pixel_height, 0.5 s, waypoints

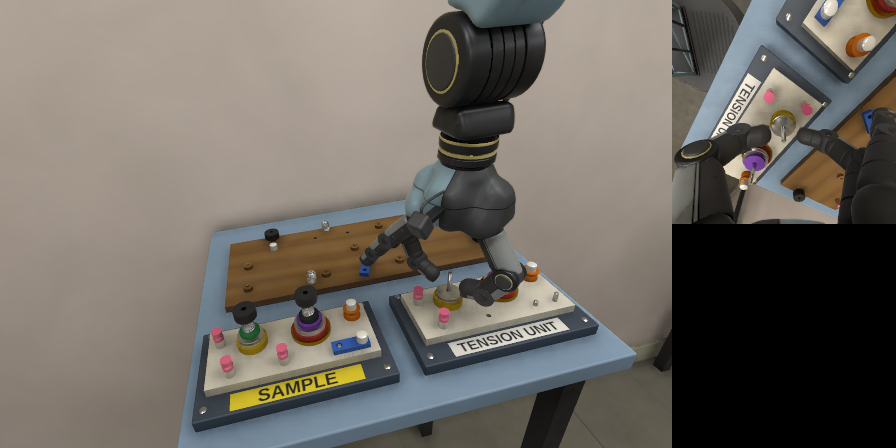R 126 324 382, -2 100 2, -71 -3 70, 31, tips 0 -28 158, 30 116 165, 0 26 160, -30 115 165. Base. Camera 382, -4 50 87, 100 8 0

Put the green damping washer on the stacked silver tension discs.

R420240081500487500496t500502501i500509492m500498500r500508493
